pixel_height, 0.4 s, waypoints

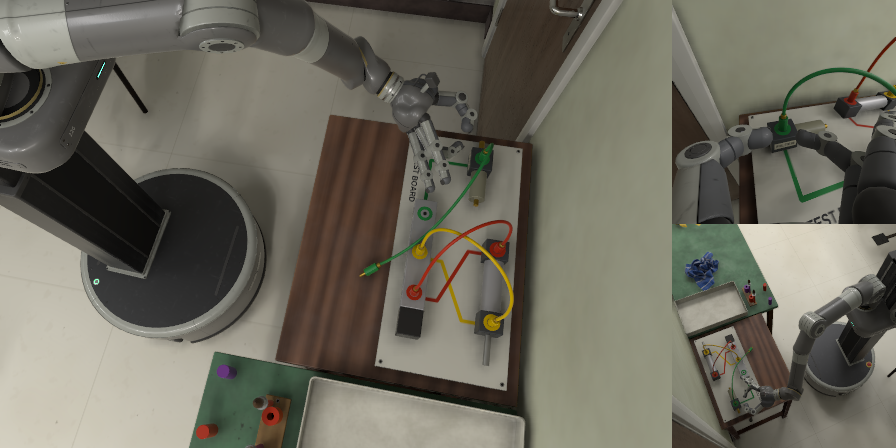R 241 908 520, 83 33 -45, -48 -1 -88, 28, tips 0 -26 158, 30 122 159, 0 25 160, -30 125 157. Camera 1008, -3 94 34, 100 3 0

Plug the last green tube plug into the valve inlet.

R433130102501495507499t500499500i500503497m500500500r500500500
